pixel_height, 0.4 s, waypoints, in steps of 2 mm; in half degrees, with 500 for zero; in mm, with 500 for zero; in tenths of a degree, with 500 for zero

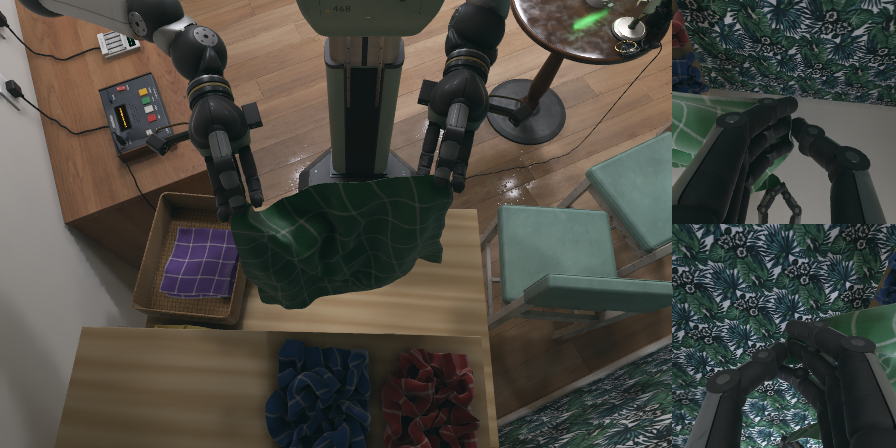R -137 528 244, 30 8 -95, -2 100 7, 0, tips 0 -5 144, 23 11 145, 0 9 149, -23 -4 144. L 120 527 277, -27 9 -96, -3 -100 -8, 0, tips 0 13 146, 23 3 145, 0 -2 147, -23 3 145. Base. Camera 2008, -2 93 38, 100 3 0

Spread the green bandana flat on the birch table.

R240203738501500500500t500510495i500500500m500487494r500500500 L445179738501500500501t500496499i500501500m500504498r500499500
